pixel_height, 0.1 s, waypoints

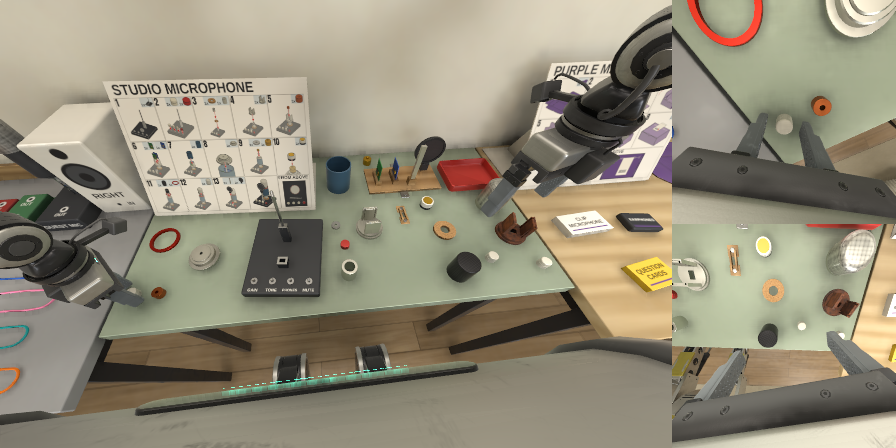R 307 284 252, 0 100 0, 93 0 36, 110. L -423 455 148, 0 100 0, 78 0 -63, 44. Base. Head -6 55. Camera 475, 0 82 57, 100 0 0

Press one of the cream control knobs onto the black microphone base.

R518197191500500501500 L130292015500501500500 E503499
